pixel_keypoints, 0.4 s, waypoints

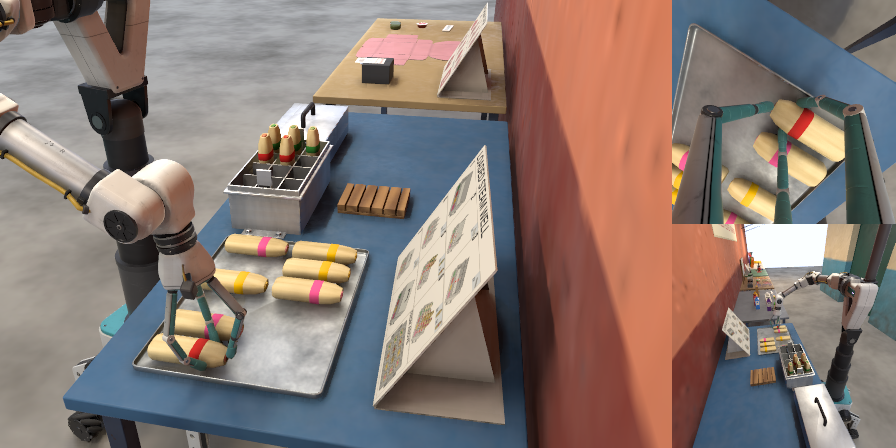R -195 209 993, 19 88 45, -96 6 28, 43, tips 0 -24 198, 27 12 199, -27 13 199. Base. Camera 689, -1 -87 -49

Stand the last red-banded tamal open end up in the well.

R359596497399687497362687498t500494502i497504501m503503500 B500500500
